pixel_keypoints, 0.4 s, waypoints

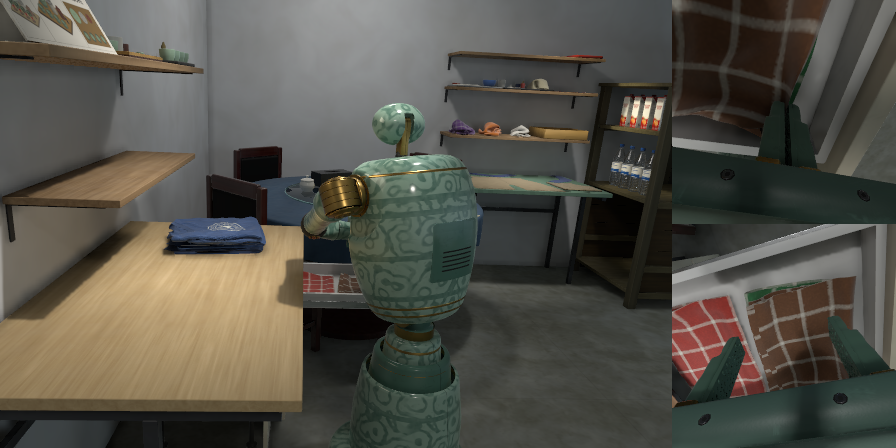R 94 86 2101, -10 96 26, 99 8 6, 80. L 173 239 1936, 2 96 27, 100 -3 4, 2. Base. Camera 1397, 5 -96 -26

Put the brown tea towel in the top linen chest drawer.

L548549501548593501545593501 B500500500
